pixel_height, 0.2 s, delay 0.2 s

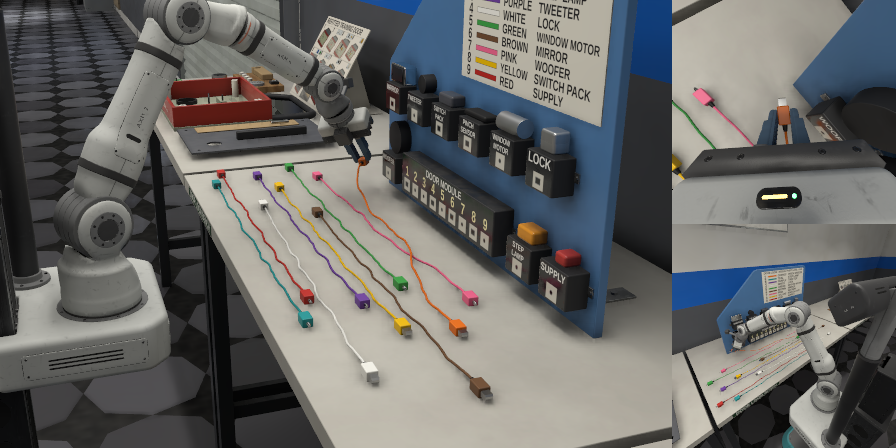R 52 520 1883, 38 83 41, 91 -25 -33, 17. Base. Camera 604, 0 34 94, 100 1 0

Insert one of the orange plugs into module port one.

R363154099503535507483 B500500500
